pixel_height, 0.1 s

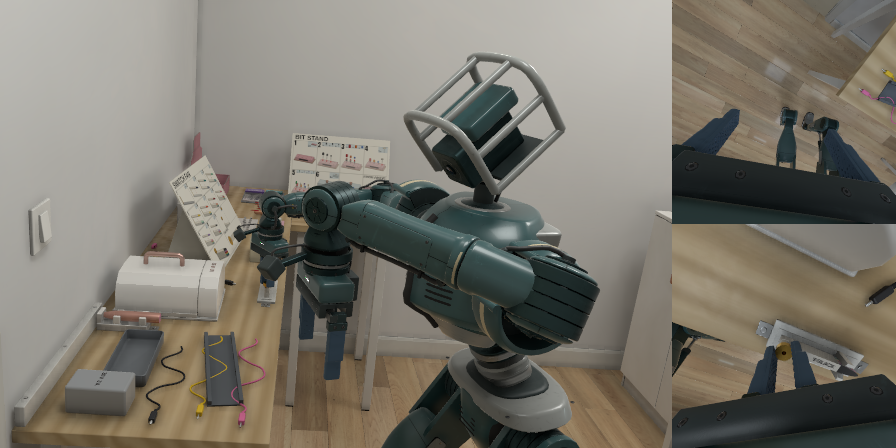R -126 655 1676, 0 100 1, -62 -1 78, 20. L 13 434 863, 0 100 0, -32 0 95, 110. Base. Camera 712, 2 28 96, 100 -9 0

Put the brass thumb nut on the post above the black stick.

R266281055500502500490 L317348278 B500500500
